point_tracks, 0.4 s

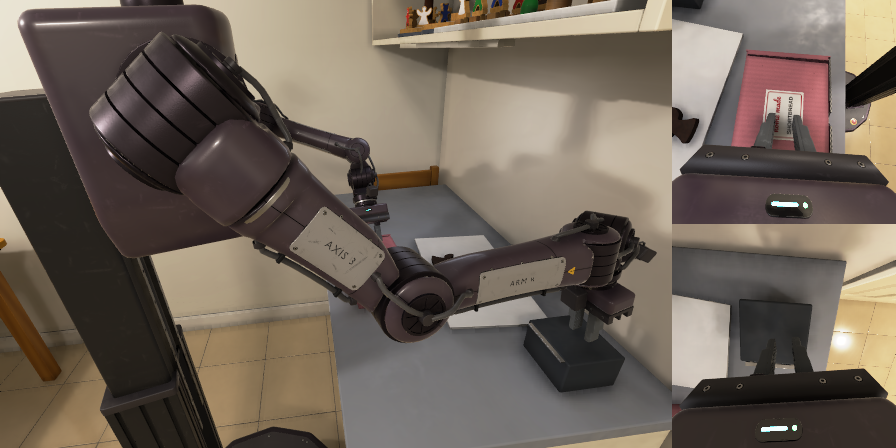R 458 193 636, 22 85 49, 26 43 -87, 22. L 106 69 961, 16 97 -15, -98 15 -9, 24. Base. Camera 607, -6 -89 -46
0: (591.6, 277.5, 0.578)
1: (572.9, 319.7, 0.654)
2: (593.0, 335.4, 0.618)
10: (365.4, 206.2, 0.980)
11: (365.2, 248.9, 0.959)
12: (380.6, 246.5, 0.963)
base: (0.000, 0.000, 0.000)

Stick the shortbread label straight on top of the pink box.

0: (592.3, 277.8, 0.579)
1: (573.5, 320.0, 0.655)
2: (593.6, 335.6, 0.619)
10: (367.0, 203.5, 0.957)
11: (366.7, 247.3, 0.937)
12: (382.5, 244.8, 0.941)
